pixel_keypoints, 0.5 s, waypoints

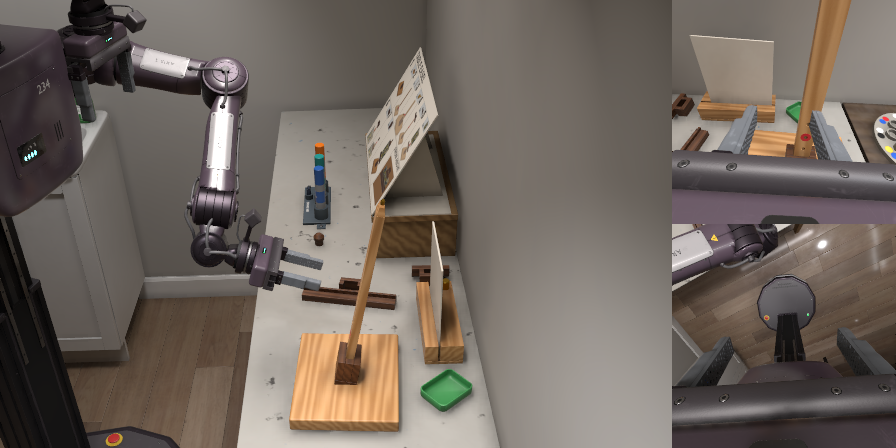R -383 -211 1323, 4 83 55, -34 53 -78, 110. L -40 97 1514, 96 25 11, -5 55 -83, 55. Base. Camera 1161, -4 -83 -55

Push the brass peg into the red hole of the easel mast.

R259209501295289501251335501 L415521514473565520475532519
